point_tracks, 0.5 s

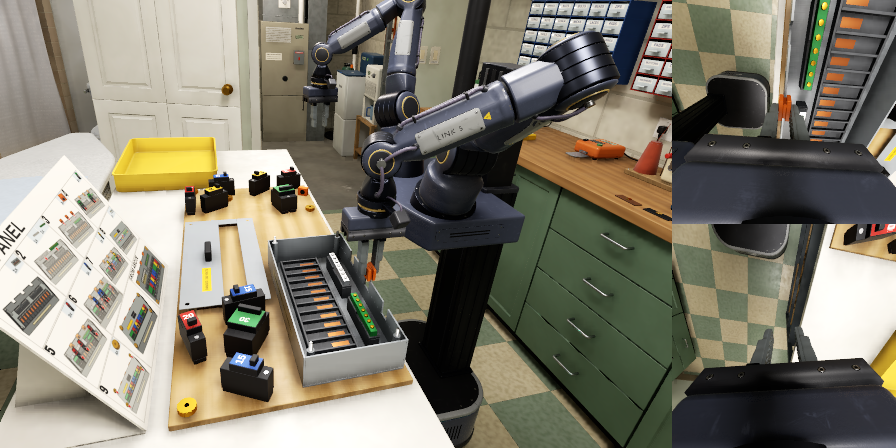R -58 -349 1451, -6 89 45, -86 18 -47, 30. L 63 82 809, -6 89 45, -96 8 -28, 15. Base. Camera 532, 6 -89 -45
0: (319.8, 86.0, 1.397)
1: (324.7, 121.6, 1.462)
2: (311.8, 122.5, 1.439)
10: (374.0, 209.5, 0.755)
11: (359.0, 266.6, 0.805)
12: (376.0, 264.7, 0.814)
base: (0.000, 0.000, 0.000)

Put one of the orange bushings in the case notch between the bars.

0: (319.8, 86.0, 1.397)
1: (324.7, 121.5, 1.463)
2: (311.9, 122.5, 1.439)
10: (373.2, 212.5, 0.760)
11: (362.2, 268.9, 0.811)
12: (371.8, 267.8, 0.816)
